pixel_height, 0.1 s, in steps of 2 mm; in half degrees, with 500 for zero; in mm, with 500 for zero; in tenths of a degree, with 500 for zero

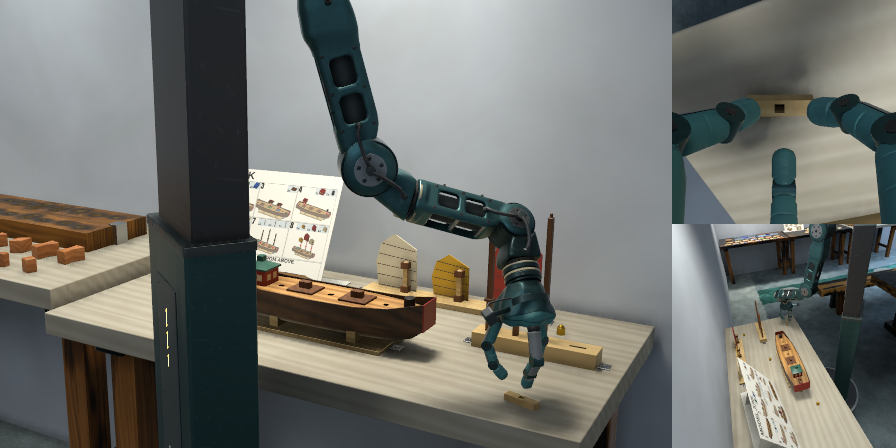R 306 580 1349, -1 100 0, -22 0 98, 38, tips 0 -27 152, 23 14 153, -24 14 152. Base. Camera 1377, 0 24 97, 100 0 0

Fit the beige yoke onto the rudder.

R519372398500500500499t500501500i500500500m500500500 B500500500
